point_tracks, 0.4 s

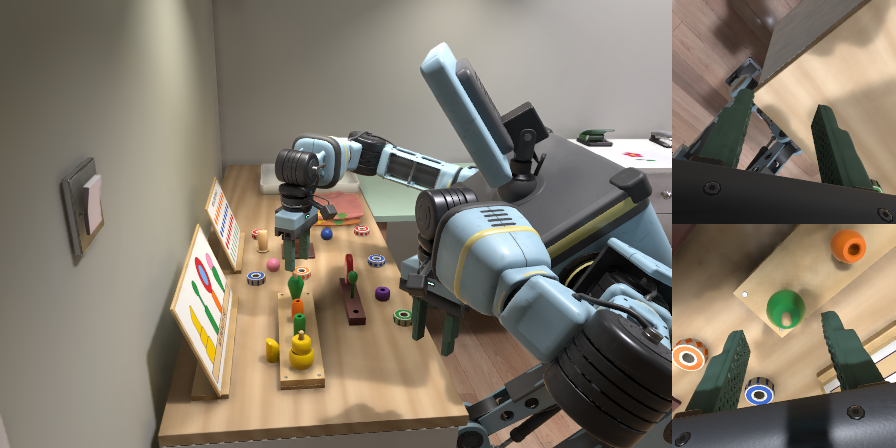R -85 77 1155, -3 92 39, -40 34 -85, 55. L 149 177 818, -2 92 38, -69 -29 66, 44. Base. Camera 647, 2 -92 -39
0: (296.0, 206.9, 1.108)
1: (303.7, 251.8, 1.186)
2: (287.9, 265.5, 1.123)
10: (439.6, 268.4, 0.772)
11: (415.3, 329.2, 0.839)
12: (449.4, 347.2, 0.796)
base: (0.000, 0.000, 0.000)

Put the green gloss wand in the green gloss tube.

0: (325.8, 189.5, 1.106)
1: (332.4, 236.9, 1.178)
2: (317.0, 247.1, 1.127)
10: (439.6, 268.5, 0.772)
11: (415.3, 329.2, 0.839)
12: (449.3, 347.3, 0.796)
